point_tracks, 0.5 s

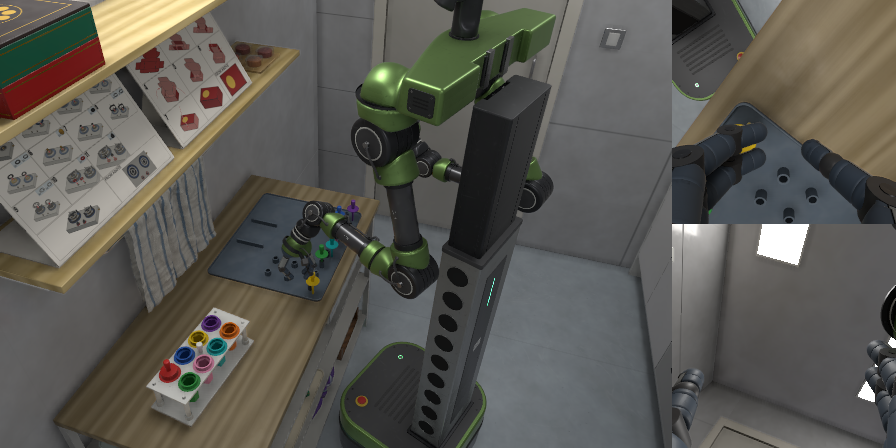R 214 -402 1719, -14 -84 -52, 76 25 -60, 126, tips 0 -75 146, 12 74 147, -12 74 147. L -118 157 1717, -1 78 63, -96 18 -23, 27, tips 0 23 145, 12 -22 146, -12 -22 146. Base. Camera 2122, 1 -78 -63
0: (406.3, 130.0, 1.782)
1: (384.6, 91.8, 1.763)
2: (423.8, 96.8, 1.676)
3: (0.000, -0.075, 0.146)
4: (0.012, 0.074, 0.147)
5: (-0.012, 0.074, 0.147)
10: (295.6, 244.2, 1.642)
11: (289.6, 274.7, 1.712)
12: (304.4, 271.7, 1.723)
13: (0.000, 0.023, 0.145)
14: (0.012, -0.022, 0.146)
15: (-0.012, -0.022, 0.146)
base: (0.000, 0.000, 0.000)

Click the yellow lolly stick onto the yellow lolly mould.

0: (406.3, 130.0, 1.782)
1: (384.5, 91.8, 1.763)
2: (423.7, 96.8, 1.676)
10: (312.1, 236.6, 1.684)
11: (305.2, 265.8, 1.757)
12: (320.1, 264.4, 1.763)
